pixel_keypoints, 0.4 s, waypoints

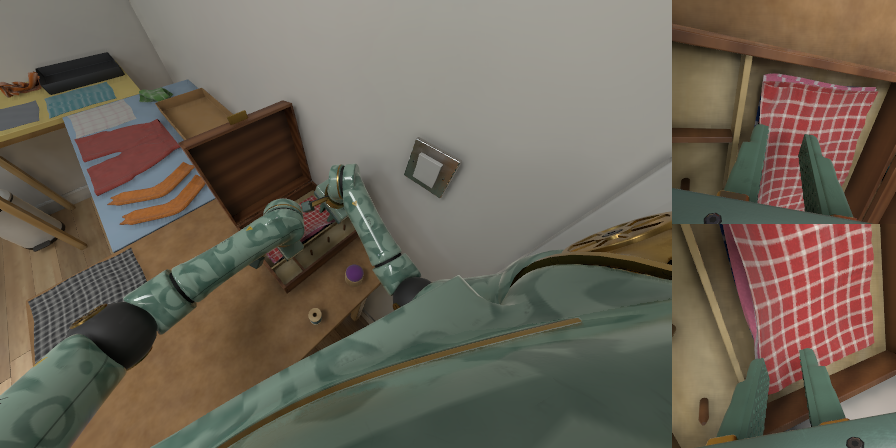R -29 -31 701, -24 31 92, -62 -78 9, 26. L -154 60 635, -25 30 92, -62 -78 9, 26. Base. Camera 619, 0 -57 -82

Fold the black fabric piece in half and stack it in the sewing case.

R495449447493487453482466458 L437503443433512455445536450 B500500500
